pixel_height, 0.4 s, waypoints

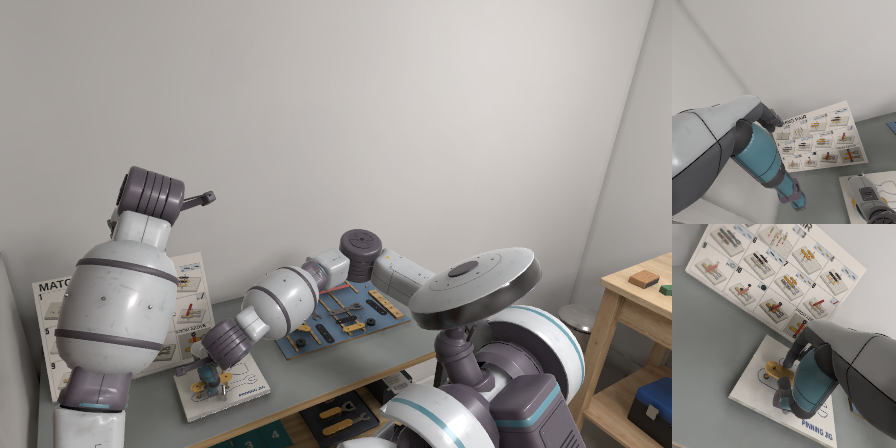R -295 831 878, -5 100 8, -49 -9 86, 9, tips 25 37 134, 27 77 136, 9 56 79. L -367 435 793, -11 97 23, 71 24 -67, 119, tips 22 14 152, 30 -130 154, 6 -130 154. Base. Camera 884, 1 40 92, 100 -3 0

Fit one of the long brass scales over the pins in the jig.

R207384047500500500491t501514494i502486492m500500500 L143258449499499500500 B499500500
